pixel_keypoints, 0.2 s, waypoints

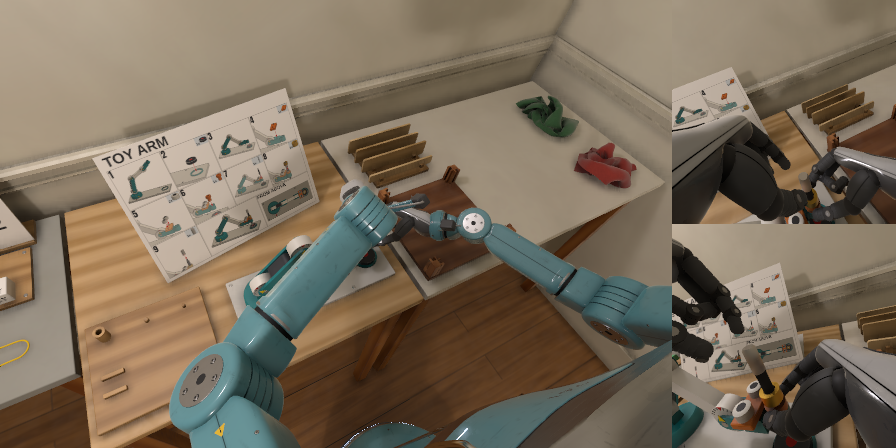R 78 27 827, -83 55 15, -41 -75 52, 11, tips 14 28 125, 15 63 125, 7 45 63. L 67 -17 736, 31 39 86, 46 74 -50, 17, tips 15 -24 124, 15 -69 125, 6 -43 74. Base. Camera 771, 7 -59 -81

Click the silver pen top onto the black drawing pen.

R578472500535521503531510496t501509498i501491497m500500500 L519447536539497533530478531t500500500i500501500m500500500 B500500500
